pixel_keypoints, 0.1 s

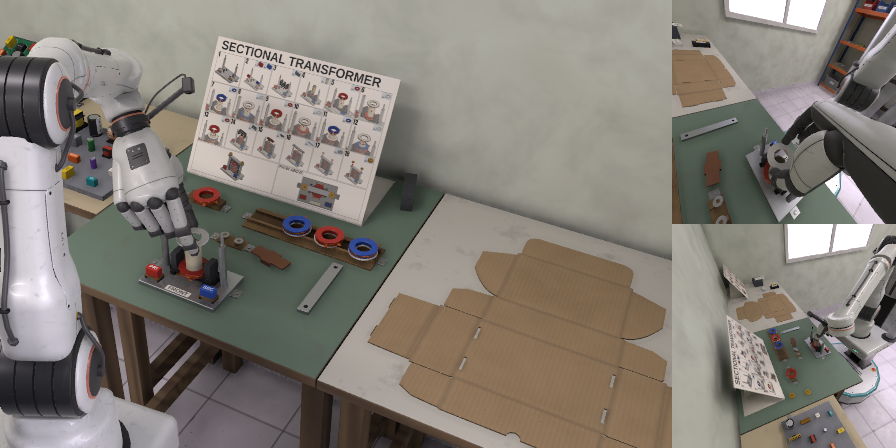R -253 14 1310, 30 74 60, 18 57 -80, 30, tips 21 34 176, 21 107 178, 9 63 94, -14 59 84, -30 58 76. Base. Camera 899, 5 -81 -58

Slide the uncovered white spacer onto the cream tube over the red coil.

R325436504355507498355524508t500504500i500496500m500500501r500500500l501500501 B500500500
